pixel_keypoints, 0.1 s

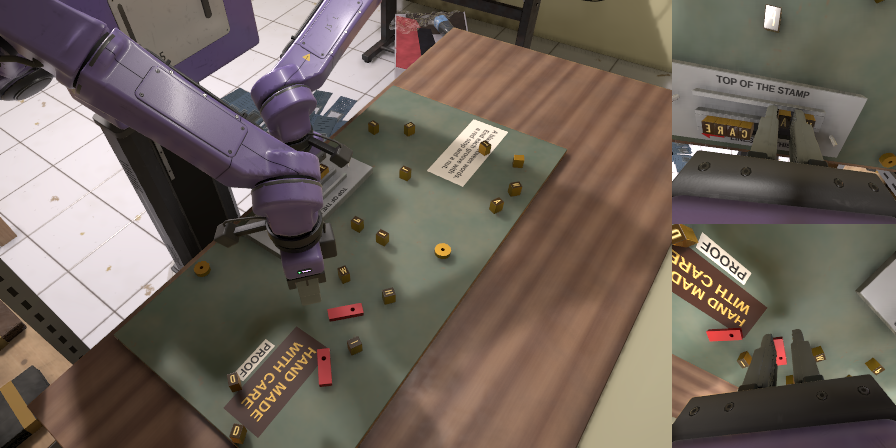R -39 91 727, 8 65 76, -20 -74 65, 22. L -57 -42 874, 8 65 76, -61 63 -47, 19. Camera 687, -8 -64 -76

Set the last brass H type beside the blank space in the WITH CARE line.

R492510505503606505497572504 L457367480460459482474439483
